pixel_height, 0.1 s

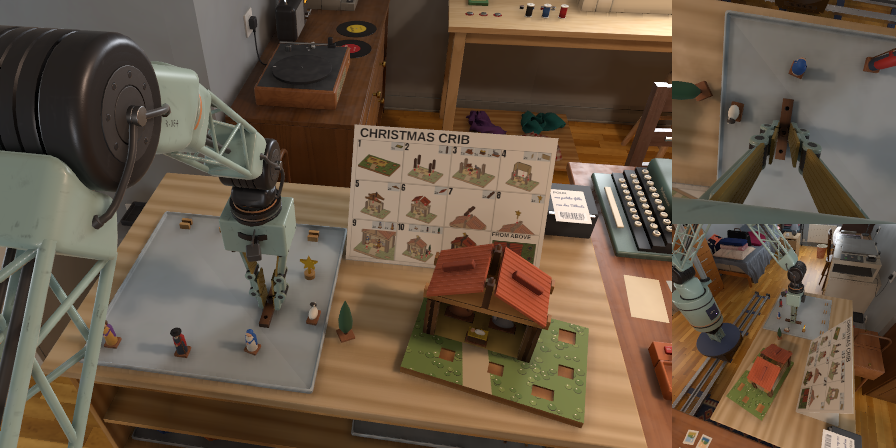R -153 857 730, 0 100 0, -99 0 16, 19. Base. Camera 888, -1 67 74, 100 2 0

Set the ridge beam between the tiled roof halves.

R269295033500500500481 B500500500
